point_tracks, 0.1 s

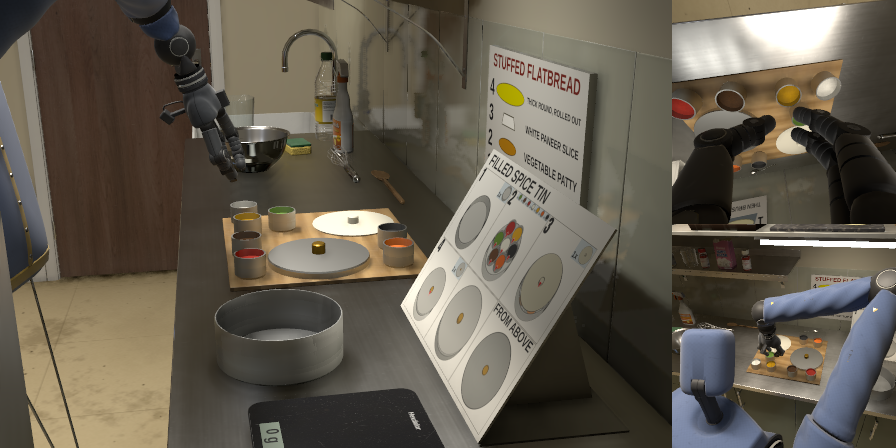R -210 -114 1665, 34 83 43, -1 -46 89, 21, tips 0 -23 176, 15 21 178, -15 21 178. Base. Camera 560, -1 -95 -30
0: (205.6, 112.3, 1.613)
1: (229.1, 169.9, 1.647)
2: (231.1, 161.8, 1.684)
3: (0.000, -0.023, 0.176)
4: (0.015, 0.021, 0.178)
5: (-0.015, 0.021, 0.178)
base: (0.000, 0.000, 0.000)

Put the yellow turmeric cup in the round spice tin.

0: (209.0, 118.5, 1.615)
1: (229.3, 176.3, 1.655)
2: (234.2, 166.6, 1.689)
3: (0.000, -0.022, 0.177)
